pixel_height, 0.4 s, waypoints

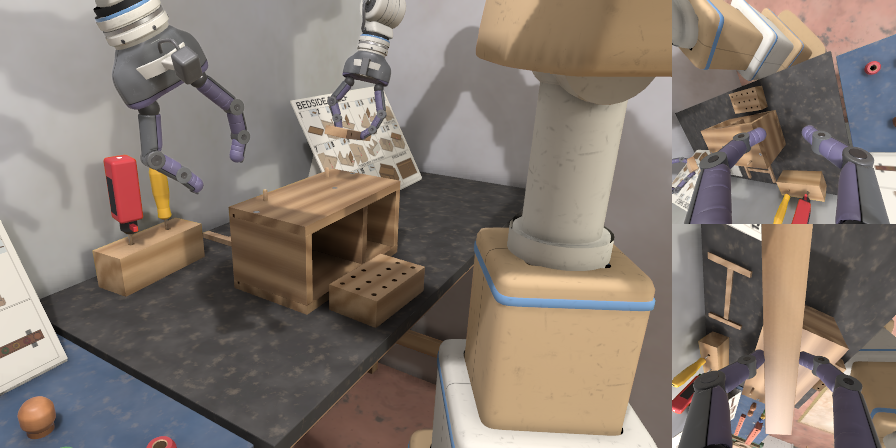R 34 193 1030, -23 96 -18, 95 18 -26, 34, tips 0 -28 146, 0 22 146. L -133 143 558, 33 91 27, -69 42 -59, 41, tips 0 29 146, 0 -29 146. Base. Camera 430, 0 36 93, 100 0 0

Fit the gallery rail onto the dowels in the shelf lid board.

R320126270490463537486t500517495i500478492 L216170279500500500501t500500500i500500500 B500500500
